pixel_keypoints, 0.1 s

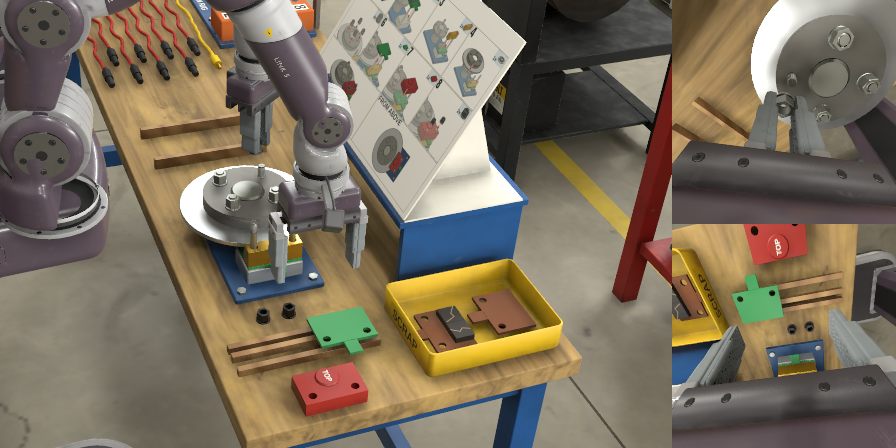R -26 51 1467, -5 80 59, -93 17 -32, 94. L -125 -131 1746, -6 80 59, -52 49 -70, 18. Base. Camera 1070, 6 -81 -59

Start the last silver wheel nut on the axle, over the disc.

R483444500 L426281495423387498426377492 B500500500
